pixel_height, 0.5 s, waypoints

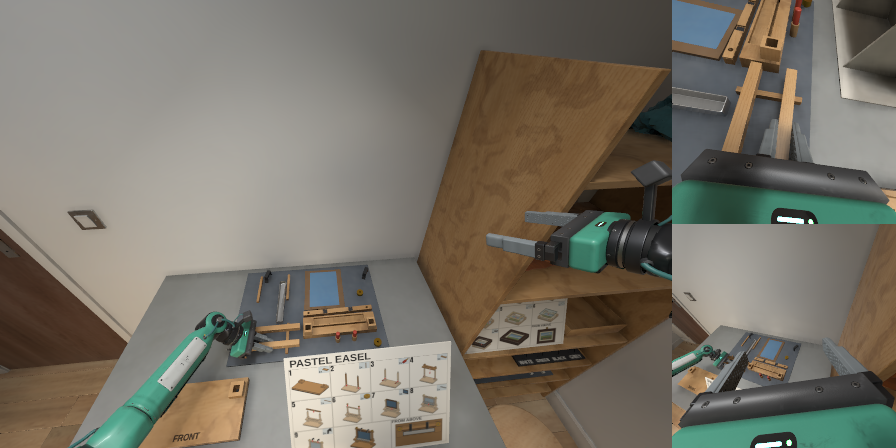R 318 274 333, -46 43 78, 85 -2 52, 110. L -232 850 397, 70 71 7, 9 0 -100, 18. Base. Head -6 38. Camera 882, 0 62 78, 100 0 0

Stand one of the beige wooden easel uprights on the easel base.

R514227608500500500500 L266342061494493499483 B500500500
